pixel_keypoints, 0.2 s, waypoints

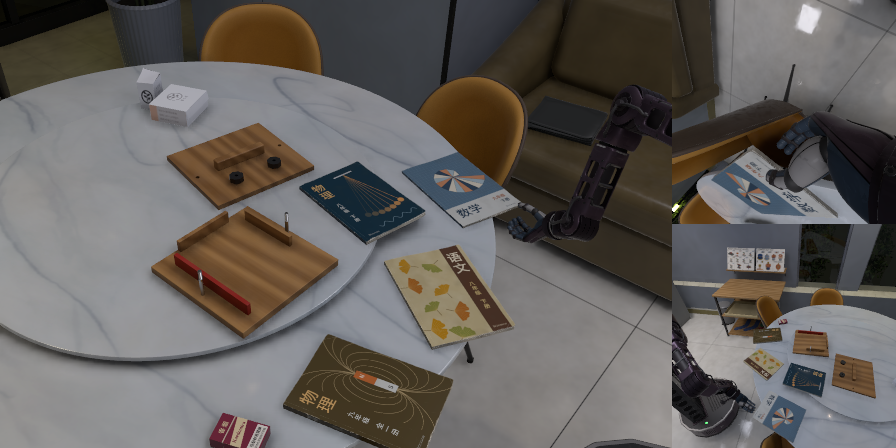R 445 -25 1684, -50 -55 67, -2 78 63, 30, tips 12 18 105, 18 60 105, 4 61 105, -10 61 102, -23 63 92. Base. Camera 1020, 2 -77 -63

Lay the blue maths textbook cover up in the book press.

R710518509677466510674486508t500500500i500500500m500499500r500501500l500500500 B500500500
